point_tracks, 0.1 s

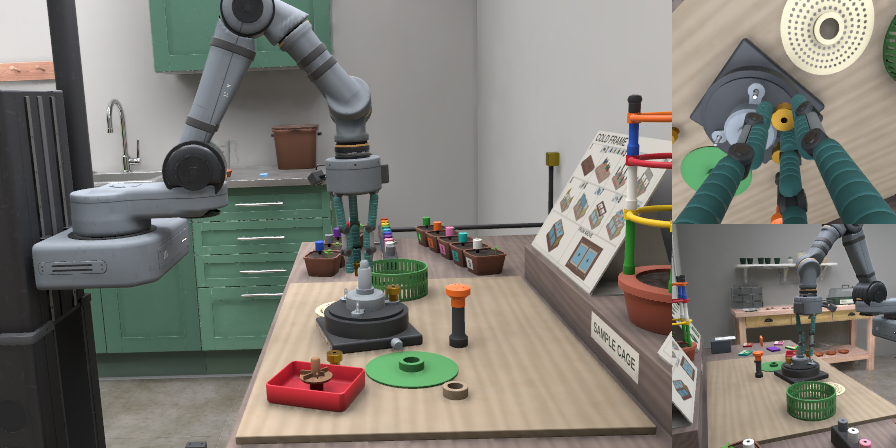R 42 74 1307, 6 98 18, -9 -18 98, 24. Base. Camera 439, -4 -98 -18
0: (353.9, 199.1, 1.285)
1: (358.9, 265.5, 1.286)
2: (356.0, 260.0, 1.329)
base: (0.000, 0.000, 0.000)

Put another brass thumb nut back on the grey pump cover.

0: (343.9, 198.1, 1.267)
1: (349.4, 265.1, 1.271)
2: (343.8, 260.5, 1.307)
